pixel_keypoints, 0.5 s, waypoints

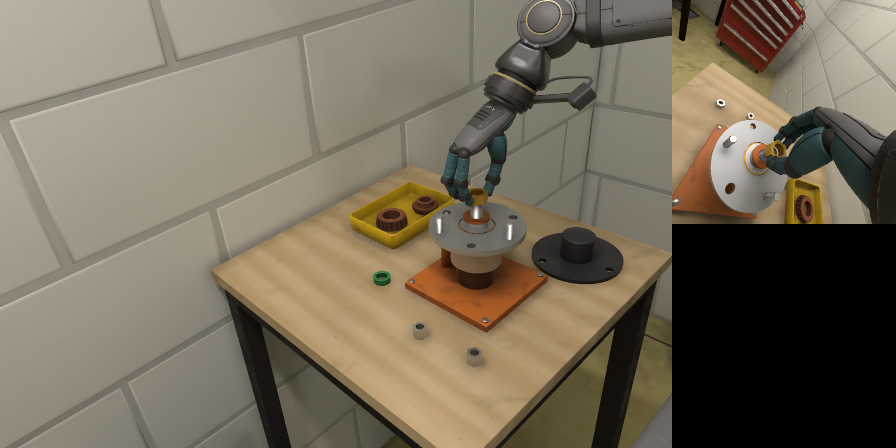R 184 -42 711, 12 85 51, -93 28 -25, 19, tips 13 23 104, 20 55 105, 5 55 105. Base. Camera 504, -12 -85 -51

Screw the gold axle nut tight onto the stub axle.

R640338511646462507631469513t501510497i499495499m500496498 B500500500
